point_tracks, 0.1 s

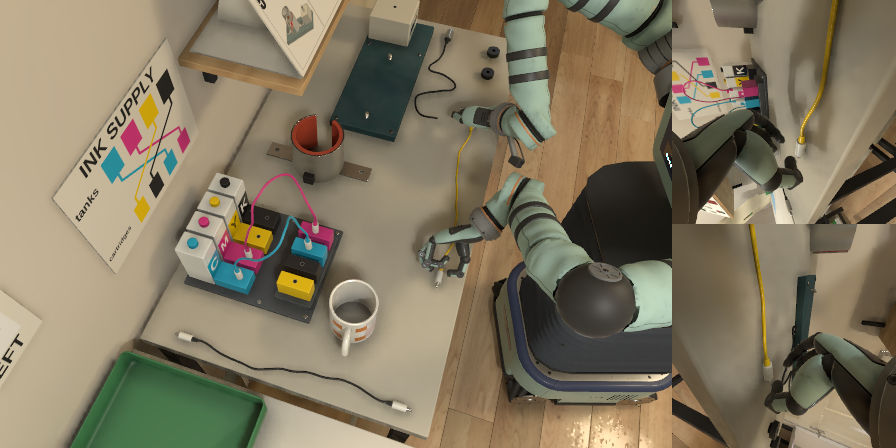R 304 -235 1196, 19 -23 95, -96 -24 14, 13, tips 14 21 91, 14 58 91, 5 36 62. L 191 95 1004, -19 94 27, 96 24 -15, 13, tips 14 -21 90, 14 -57 91, 5 -36 63. Base. Camera 1739, 0 -50 -87
0: (475.6, 119.0, 1.082)
1: (480.2, 117.9, 1.194)
2: (465.1, 114.8, 1.198)
3: (0.014, 0.021, 0.091)
4: (0.014, 0.058, 0.091)
5: (0.005, 0.036, 0.062)
10: (454.6, 212.9, 0.971)
11: (446.9, 276.5, 1.002)
12: (429.4, 272.0, 1.007)
13: (0.014, -0.021, 0.090)
14: (0.014, -0.057, 0.091)
15: (0.005, -0.036, 0.063)
base: (0.000, 0.000, 0.000)

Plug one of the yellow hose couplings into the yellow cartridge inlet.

0: (474.3, 123.5, 1.094)
1: (478.7, 122.1, 1.206)
2: (464.0, 119.0, 1.211)
5: (0.006, 0.036, 0.062)
10: (454.2, 217.0, 0.984)
11: (446.4, 279.7, 1.014)
12: (428.9, 275.1, 1.019)
